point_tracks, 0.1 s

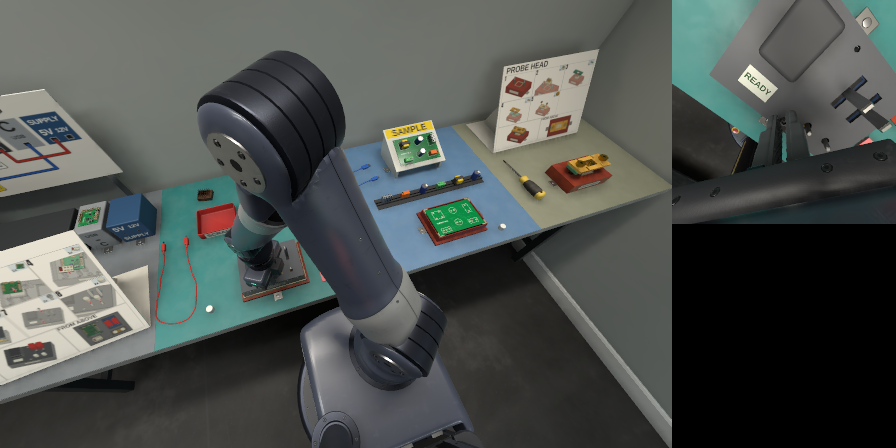R -173 146 709, 0 55 84, 22 -82 53, 8. Base. Head -17 57. Camera 732, 0 -55 -84
0: (260.2, 257.8, 0.609)
1: (269.1, 282.1, 0.702)
2: (272.7, 272.4, 0.717)
base: (0.000, 0.000, 0.000)
head: (-0.303, 0.994)

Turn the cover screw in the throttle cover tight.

0: (260.1, 257.8, 0.608)
1: (269.1, 280.6, 0.704)
2: (272.0, 273.7, 0.714)
